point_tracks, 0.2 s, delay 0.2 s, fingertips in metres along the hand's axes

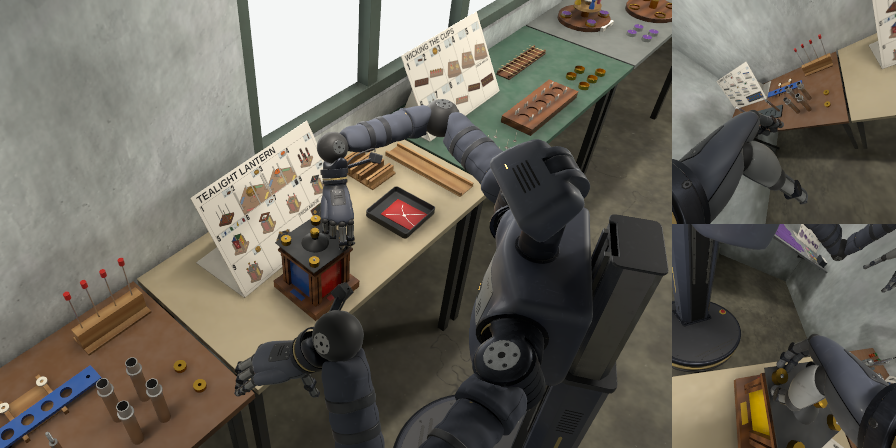R 19 32 1534, 0 72 70, 12 69 -71, 28, tips 15 25 124, 23 68 125, 6 68 125, -10 41 66, -21 39 59. L -94 270 1065, 0 71 70, 97 18 -18, 96, tips 15 12 123, 21 -106 124, 4 -106 125, -13 -107 122, -28 -104 102. Base. Camera 1287, 0 -71 -70
0: (343.5, 199.5, 1.450)
1: (341.7, 229.1, 1.551)
2: (344.3, 242.9, 1.517)
3 thumb: (0.015, 0.025, 0.124)
4 index: (0.023, 0.068, 0.125)
5 middle: (0.006, 0.068, 0.125)
6 ring: (-0.010, 0.041, 0.066)
7 little: (-0.021, 0.039, 0.059)
10: (274.6, 341.4, 0.981)
11: (312.5, 390.3, 1.054)
12: (247.4, 374.9, 1.076)
13 thumb: (0.015, 0.012, 0.123)
14 index: (0.021, -0.106, 0.124)
15 middle: (0.004, -0.106, 0.125)
16 ring: (-0.013, -0.107, 0.122)
17 little: (-0.028, -0.104, 0.102)
base: (0.000, 0.000, 0.000)

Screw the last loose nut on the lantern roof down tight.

0: (343.6, 199.4, 1.450)
1: (341.9, 229.6, 1.549)
2: (344.3, 242.2, 1.519)
3 thumb: (0.015, 0.029, 0.124)
4 index: (0.023, 0.065, 0.125)
5 middle: (0.006, 0.064, 0.125)
7 little: (-0.021, 0.040, 0.059)
10: (275.0, 341.1, 0.981)
11: (312.8, 390.1, 1.054)
12: (247.7, 374.7, 1.075)
